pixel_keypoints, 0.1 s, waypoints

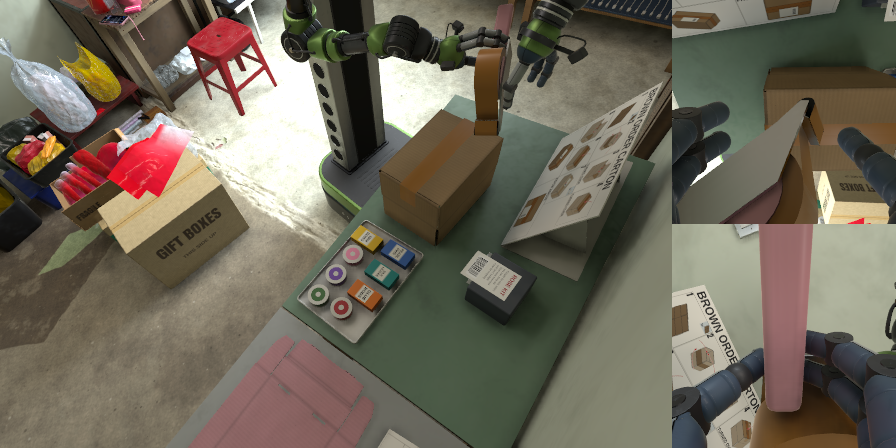R 380 -401 947, 86 12 -50, -44 -32 -84, 15, tips 0 -17 144, 12 17 146, -12 15 146. L 386 -277 853, 12 52 85, -75 61 -26, 77, tips 0 48 146, 12 -46 147, -12 -46 147. Base. Camera 1007, -16 -53 -84

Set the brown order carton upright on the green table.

R594268477646269475646259488t500531483i500473487m500479490 L702221500669318499700280501t500501500i500500500m500499500 B500501500
